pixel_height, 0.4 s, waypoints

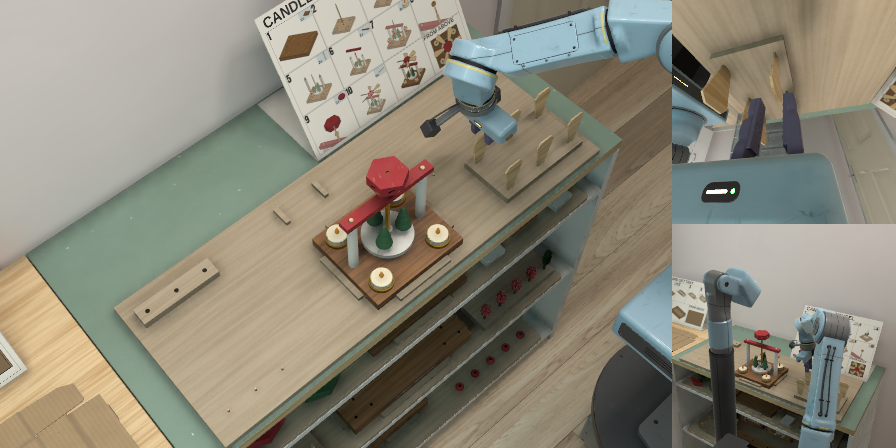R 195 1278 1020, 13 98 12, -64 -1 77, 22. Base. Camera 1400, -4 84 54, 100 5 0

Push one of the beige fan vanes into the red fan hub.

R478143083
